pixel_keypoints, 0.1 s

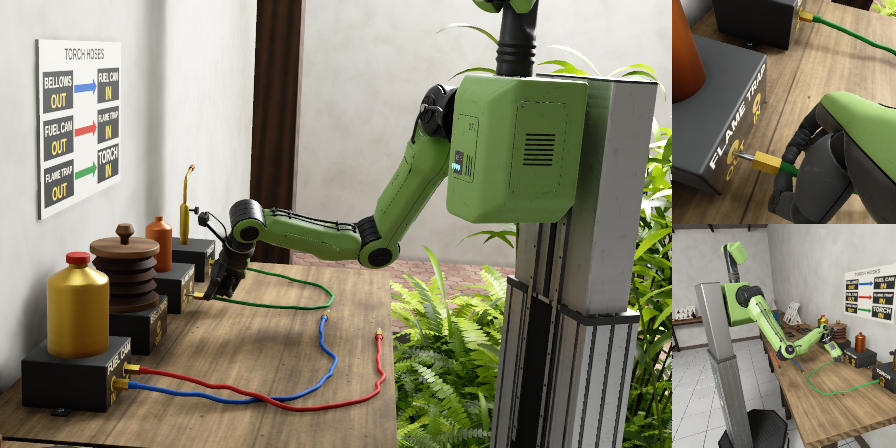R -270 165 1747, -45 89 -1, 6 4 100, 1, tips 18 34 106, 19 56 108, 7 45 62, -10 43 55. Base. Camera 558, 6 -98 -21

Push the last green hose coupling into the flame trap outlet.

R396539500370616502372615499t501507496i501493496m500500500r500500500
